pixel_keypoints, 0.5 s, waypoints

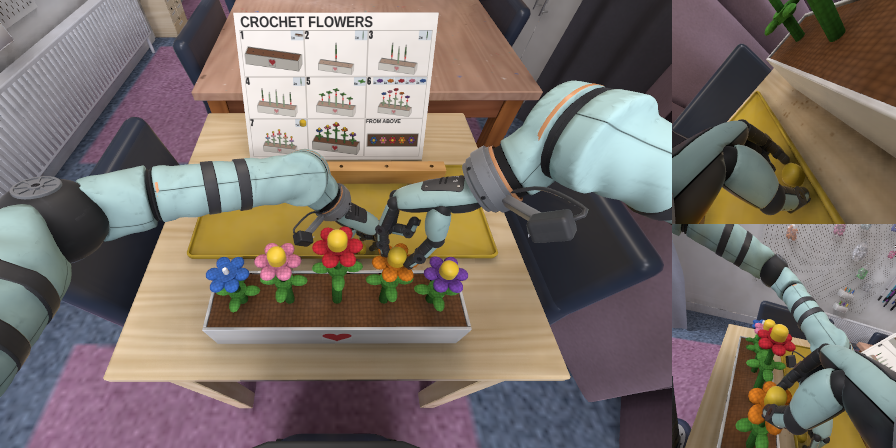R 73 36 364, -22 81 55, -87 -42 27, 8, tips 13 24 104, 13 53 105, 5 37 55. L 47 45 590, 0 59 81, -100 0 0, 20, tips 13 -17 104, 12 -62 105, 5 -36 63. Base. Head 0 40. Camera 1254, 0 -58 -81

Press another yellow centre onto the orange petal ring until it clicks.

R602399488569547491553535486t499506499i500494498m500500500 L528474499515533500533533500t500500500i500499500m500500500 B500500500
